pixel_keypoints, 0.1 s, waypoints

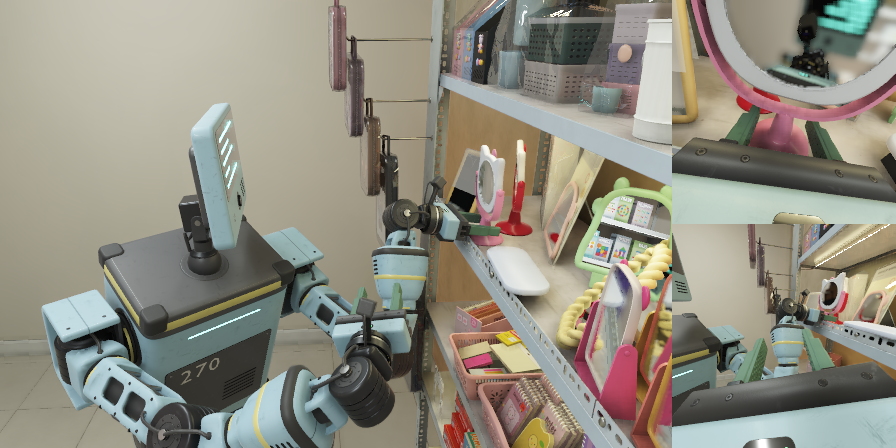R 73 117 876, 19 -53 83, 94 -16 -31, 50. L 348 2 1190, 98 9 18, 13 38 -92, 64. Camera 1795, -1 -93 -36

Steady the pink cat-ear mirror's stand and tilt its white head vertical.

R533678500523606500562598500 L584489494641507494627487494
